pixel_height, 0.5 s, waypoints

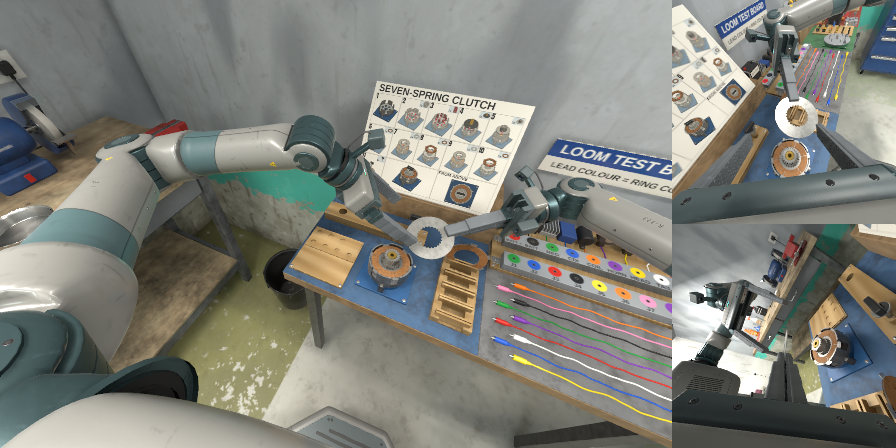R 249 431 374, -96 25 -14, 21 94 27, 1. L 140 409 395, 70 71 6, 8 0 -100, 117. Base. Camera 634, 0 74 68, 100 0 0

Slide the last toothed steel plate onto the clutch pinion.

R422226194470510525499 L400217222500500500500 B500500500
